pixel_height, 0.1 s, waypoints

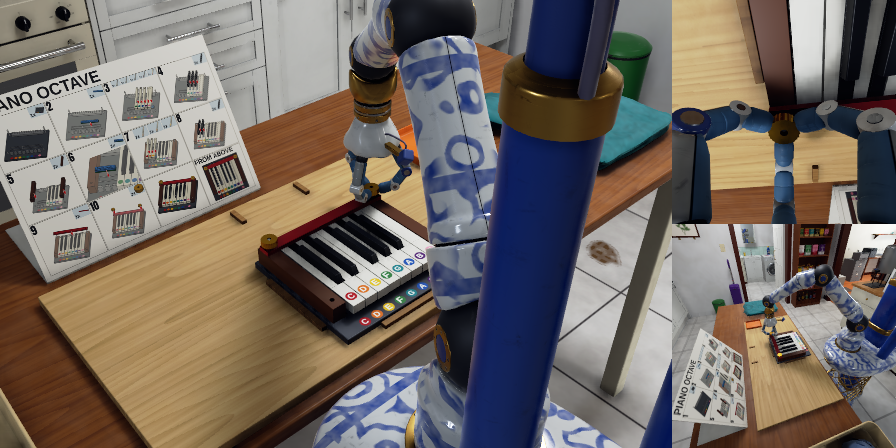R 48 694 1035, 0 100 0, -100 0 -6, 20, tips 0 -19 132, 16 9 132, -15 9 132. Base. Camera 765, -1 59 81, 100 2 0

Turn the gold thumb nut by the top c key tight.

R370191072499582500486t500505497i491495494m508495494 B500500500
